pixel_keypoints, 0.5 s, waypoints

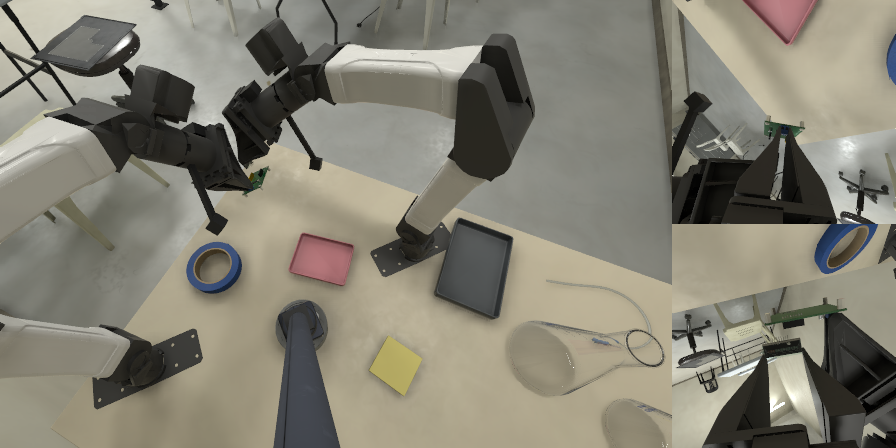R -180 -144 588, -82 35 45, -7 73 -68, 44. L -177 -74 568, 40 1 92, -87 30 38, 9. Camera 626, 0 -46 -89

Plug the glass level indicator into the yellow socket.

R451364504411395500403419507 L357429500405448498414441502
